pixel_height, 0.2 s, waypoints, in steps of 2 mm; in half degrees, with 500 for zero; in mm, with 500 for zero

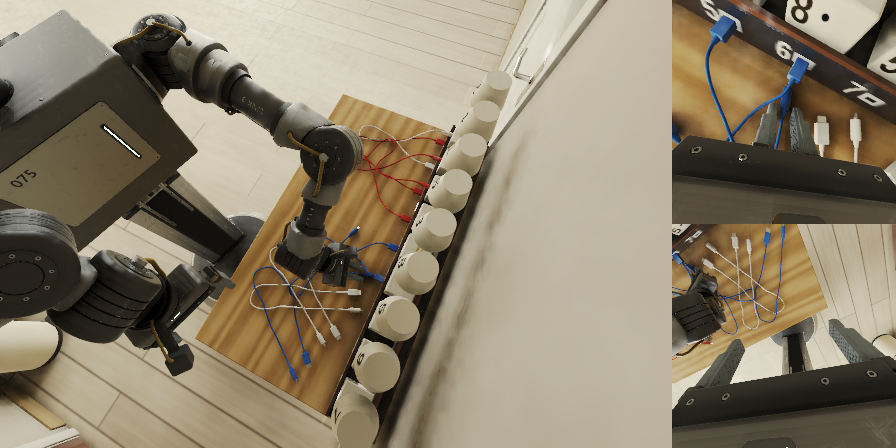R -252 518 38, 0 100 0, -67 0 -74, 110. L 28 861 161, 63 77 -10, -16 0 -99, 18. Camera 1728, -4 94 34, 100 4 0

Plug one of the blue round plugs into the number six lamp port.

R200308605500500500500 L364273434500500500500
